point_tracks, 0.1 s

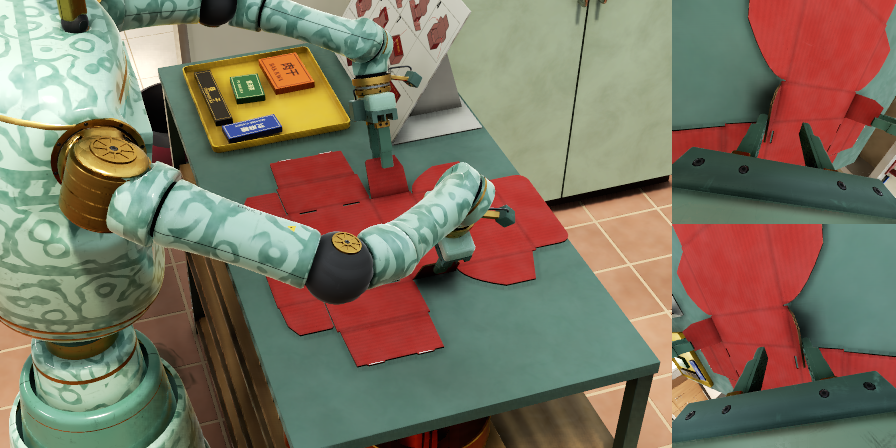R 161 44 1793, -11 42 90, 29 88 -37, 48. L 84 -117 1995, 14 97 20, 23 16 -96, 45. Base. Camera 1228, -2 -78 -63
0: (449.5, 219.0, 1.685)
1: (427.5, 231.5, 1.806)
2: (440.9, 269.0, 1.781)
10: (372.6, 92.4, 1.971)
11: (386.7, 160.3, 1.963)
12: (376.7, 156.6, 2.026)
base: (0.000, 0.000, 0.000)

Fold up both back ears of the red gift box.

0: (440.9, 198.8, 1.703)
1: (422.5, 221.4, 1.820)
2: (434.4, 251.5, 1.794)
10: (379.6, 96.3, 1.935)
11: (391.7, 165.7, 1.942)
12: (382.2, 159.3, 1.997)
